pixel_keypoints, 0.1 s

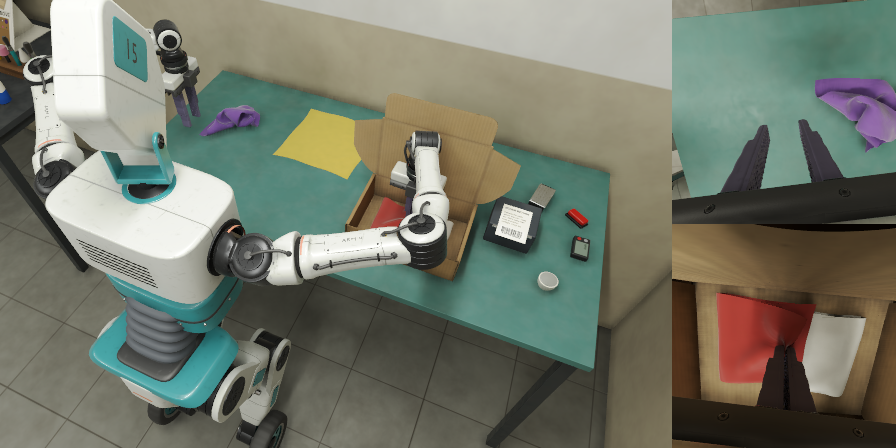R 202 -17 1264, 0 63 77, 89 35 -28, 3. L -431 -317 1391, 0 63 77, 34 -73 60, 40. Base. Camera 1018, 1 -63 -77

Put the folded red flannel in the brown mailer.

R579445503570490502575492503 L345288500 B500500500
